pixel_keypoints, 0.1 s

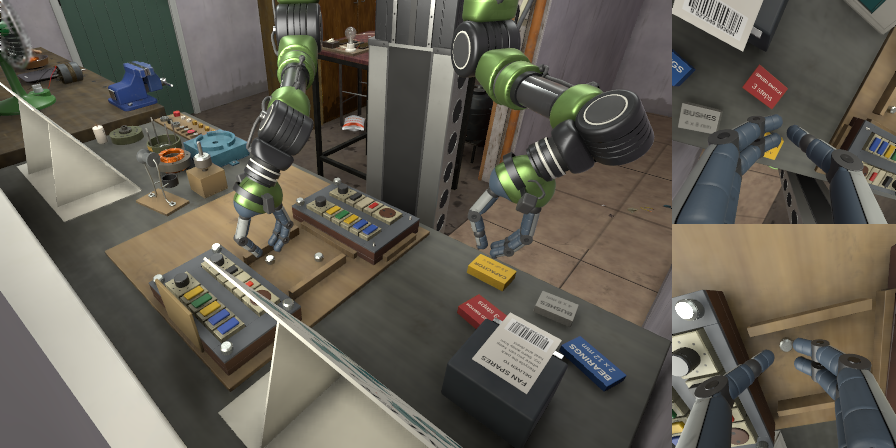R -136 43 807, 3 81 59, 79 -38 48, 20, tips 0 -19 145, 12 18 146, -12 18 146. L 253 32 674, -21 82 53, -90 -37 22, 5, tips 0 12 146, 12 -10 147, -12 -10 147. Base. Camera 558, -3 -81 -59

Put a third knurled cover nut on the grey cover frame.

R423467517424548517439538513t500500500i500500500m500500500 L686432500644522501662533499t500500500i500500500m500500499 B500500500
